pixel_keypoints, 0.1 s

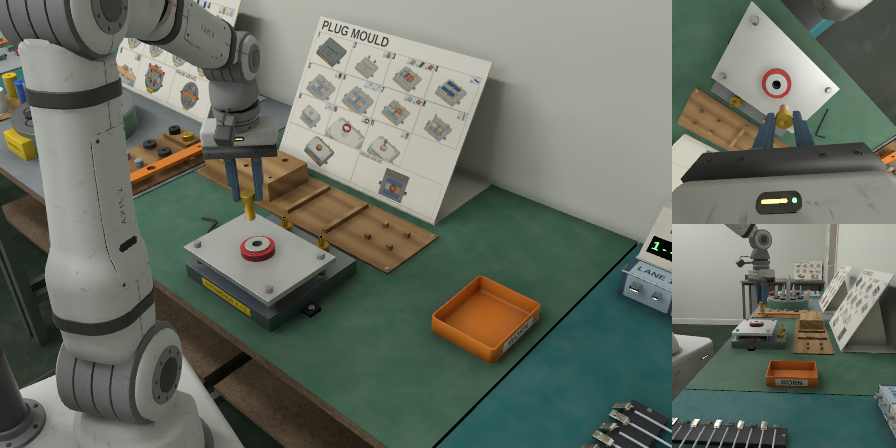R -140 -50 1112, 4 82 57, -100 4 1, 25. Camera 729, -4 -83 -56

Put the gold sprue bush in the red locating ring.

R407371480422474481410475481
